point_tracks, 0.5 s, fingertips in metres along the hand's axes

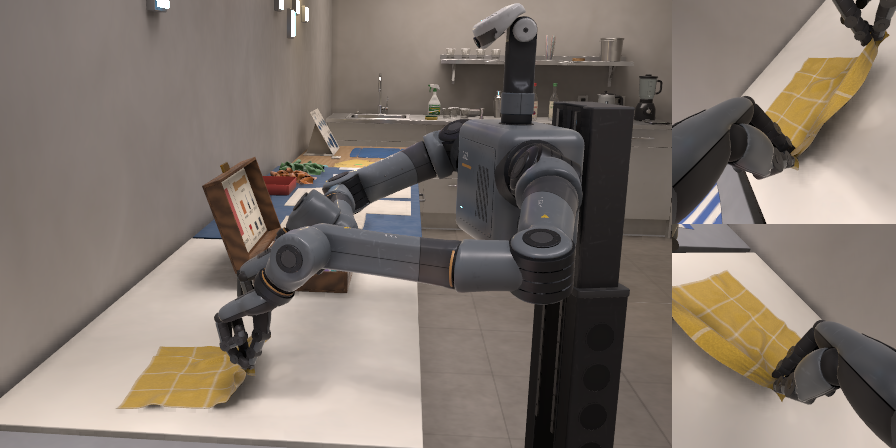R -147 171 1479, -2 98 20, -99 0 -11, 0, tips 15 39 124, 24 50 125, 6 50 125, -14 43 56. L -146 220 1267, -1 98 22, 92 10 -39, 0, tips 16 -40 124, 24 -51 125, 6 -44 121, -14 -43 56. Base. Camera 1415, 1 -98 -21
0: (258.0, 251.5, 1.455)
1: (263.0, 312.7, 1.480)
2: (252.4, 312.8, 1.478)
3 thumb: (0.015, 0.039, 0.124)
4 index: (0.024, 0.050, 0.125)
5 middle: (0.006, 0.050, 0.125)
6 ring: (-0.014, 0.043, 0.056)
10: (244.4, 287.2, 1.240)
11: (250.7, 358.6, 1.263)
12: (240.0, 356.5, 1.271)
13 thumb: (0.016, -0.040, 0.124)
14 index: (0.024, -0.051, 0.125)
15 middle: (0.006, -0.044, 0.121)
16 ring: (-0.014, -0.043, 0.056)
base: (0.000, 0.000, 0.000)

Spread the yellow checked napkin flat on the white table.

0: (279.7, 264.5, 1.461)
1: (284.4, 325.3, 1.486)
2: (273.9, 325.4, 1.484)
3 thumb: (0.020, 0.066, 0.111)
4 index: (0.023, 0.035, 0.118)
5 middle: (0.006, 0.038, 0.118)
6 ring: (-0.013, 0.042, 0.057)
10: (265.9, 301.1, 1.245)
11: (271.8, 371.9, 1.268)
12: (261.0, 369.8, 1.276)
13 thumb: (0.021, -0.067, 0.111)
14 index: (0.023, -0.034, 0.118)
15 middle: (0.006, -0.039, 0.118)
16 ring: (-0.013, -0.043, 0.056)
